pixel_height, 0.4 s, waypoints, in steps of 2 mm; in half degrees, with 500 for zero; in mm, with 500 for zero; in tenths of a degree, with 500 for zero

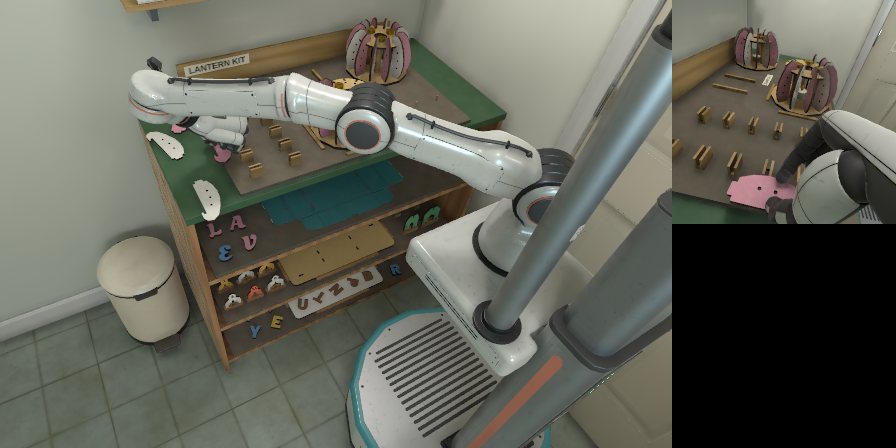R -234 764 931, -15 91 38, 94 1 35, 11, tips 21 43 176, 22 86 179, 9 63 92, -15 60 82, -31 59 75. Base. Camera 1699, 5 75 65, 100 -7 0

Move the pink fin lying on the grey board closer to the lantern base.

R235135481500499499489t501508499i501493498m500500499r500501499l501500499
